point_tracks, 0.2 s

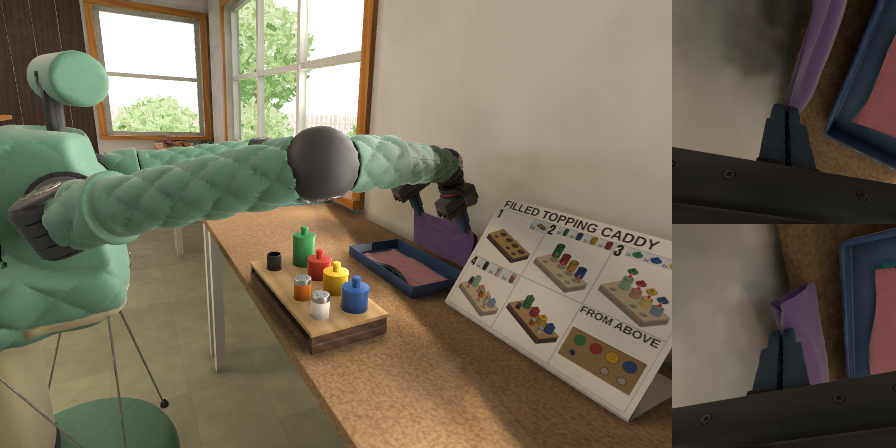R 366 11 1083, 41 78 47, -79 56 -25, 2. L 272 -44 1249, 41 78 48, -79 56 -24, 2. Base. Camera 1235, 5 -96 -29
0: (453.0, 192.3, 1.026)
1: (466.7, 224.8, 1.086)
2: (461.3, 229.2, 1.080)
10: (406.7, 179.1, 1.192)
11: (415.8, 211.5, 1.246)
12: (420.7, 207.8, 1.252)
base: (0.000, 0.000, 0.000)

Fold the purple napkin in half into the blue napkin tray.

0: (450.3, 197.4, 1.026)
1: (464.0, 229.7, 1.086)
2: (459.0, 233.7, 1.081)
10: (404.1, 183.3, 1.192)
11: (413.5, 215.4, 1.248)
12: (418.1, 212.0, 1.252)
